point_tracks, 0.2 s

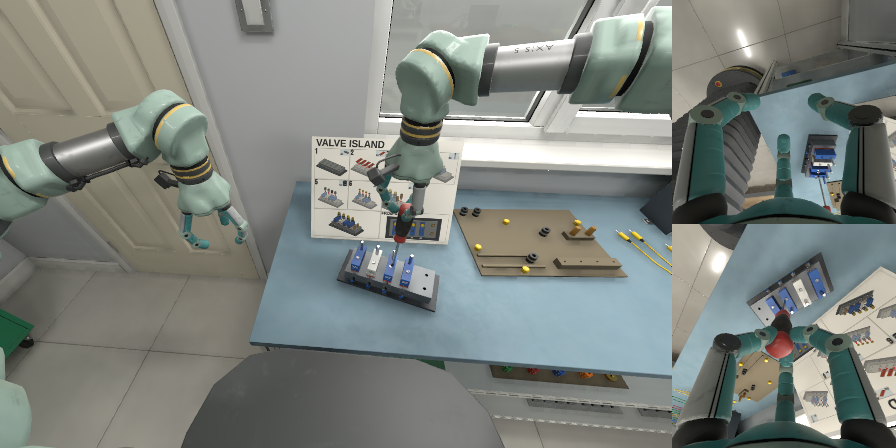R 133 -29 513, 2 71 70, -14 -69 71, 18, tips 0 -17 146, 14 8 146, -13 11 146. L -241 20 555, -1 70 72, -19 -71 68, 62, tips 0 39 147, 34 -19 146, -34 -20 146. Base. Head 5 46. Camera 1393, 0 -69 -72
0: (414.3, 153.0, 0.429)
1: (405.9, 214.5, 0.499)
2: (399.7, 202.0, 0.526)
3: (0.000, -0.017, 0.146)
4: (0.014, 0.008, 0.146)
5: (-0.013, 0.011, 0.146)
10: (201.0, 187.4, 0.469)
11: (223.4, 218.9, 0.583)
12: (219.2, 247.1, 0.527)
13: (0.000, 0.039, 0.147)
14: (0.034, -0.019, 0.146)
15: (-0.034, -0.020, 0.146)
base: (0.000, 0.000, 0.000)
head: (0.082, 0.798)

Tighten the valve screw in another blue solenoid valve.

0: (414.0, 151.6, 0.427)
1: (405.7, 213.6, 0.498)
2: (399.4, 200.9, 0.525)
3: (0.000, -0.015, 0.146)
4: (0.016, 0.009, 0.145)
5: (-0.014, 0.010, 0.146)
10: (201.0, 187.4, 0.469)
11: (223.4, 218.8, 0.583)
12: (219.1, 247.2, 0.527)
